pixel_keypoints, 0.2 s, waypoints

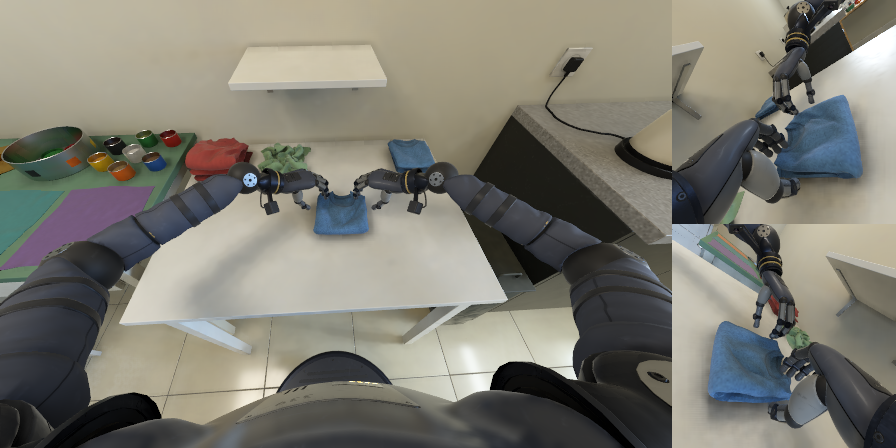R 91 -70 678, -30 43 85, -83 -56 -1, 47, tips 15 16 124, 21 78 125, 4 78 125, -12 79 121, -28 81 109. L -60 -70 676, 30 43 85, -83 56 0, 47, tips 14 -16 125, 21 -78 125, 4 -78 125, -13 -79 122, -28 -80 109. Base. Camera 552, 0 -60 -80

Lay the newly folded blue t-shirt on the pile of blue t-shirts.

R544437520536481517516461516t500500500i500500500m500500500r500500500l500500500 L466436520474478517490463517t500500500i500500500m500500500l500500500 B500500500
